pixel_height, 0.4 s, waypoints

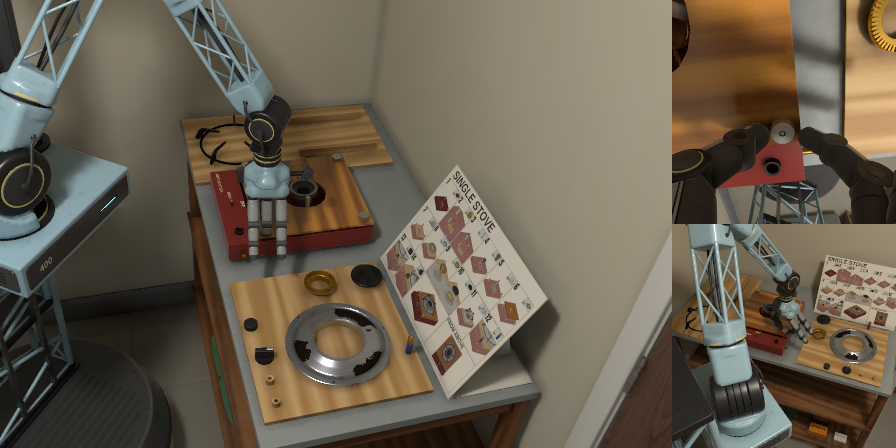R -71 1143 1312, 0 100 0, 10 0 -99, 27, tips 0 -26 176, 30 119 162, 0 24 178, -30 120 161. Base. Camera 1247, 5 65 75, 100 -8 0

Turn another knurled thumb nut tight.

R265221103500492501501t500500500i500505496m500501500r500505496 B500500500
